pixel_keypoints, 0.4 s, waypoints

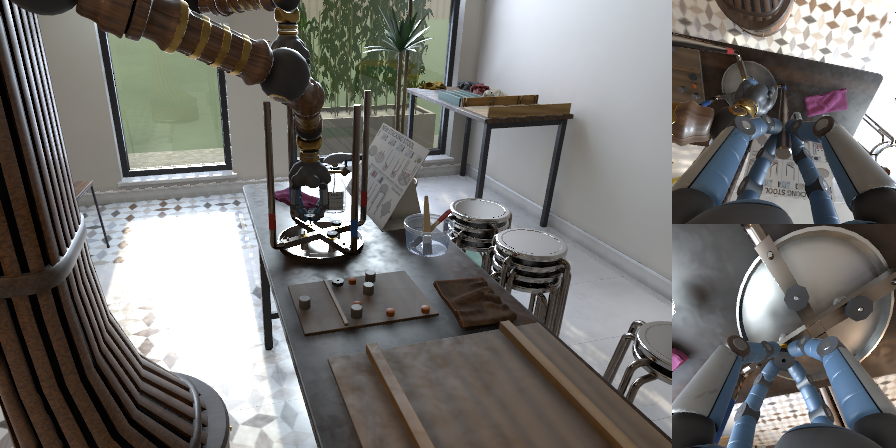R -81 -28 1568, -1 92 40, -71 28 -65, 24, tips 0 -21 178, 21 0 177, 0 22 177, -22 0 178. L -141 -378 1505, -1 91 40, -94 -15 30, 14, tips 0 16 179, 17 0 178, 0 -17 180, -17 0 179. Base. Camera 685, 1 -92 -40

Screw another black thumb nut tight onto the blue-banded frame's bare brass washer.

R473432500477484497470488504t500512493i480500490m500481490r521500488 L452250501450311499456313502t500489494i485499491m498518490r517500490 B500500500
